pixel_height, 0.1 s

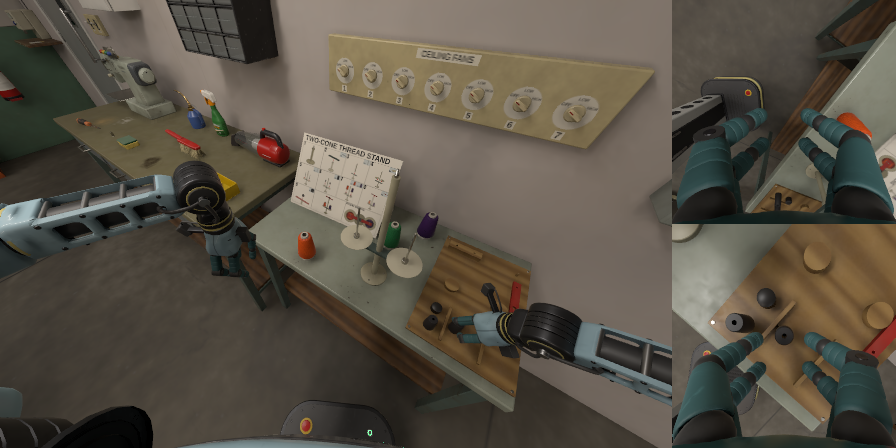R 340 594 196, -5 94 34, 99 0 13, 42, tips 19 -29 131, 19 29 131, -19 29 131, -19 -29 131. L -222 447 289, -1 100 0, 8 0 100, 34, tips 19 25 131, 19 -25 131, -19 -25 131, -19 25 131. Base. Camera 675, 0 73 68, 100 0 0

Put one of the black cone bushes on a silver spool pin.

R470326077503495500500t500500500i500500500m500500500r500500500 L240262228500500500501i500500500m500500500r500500500 B500500500
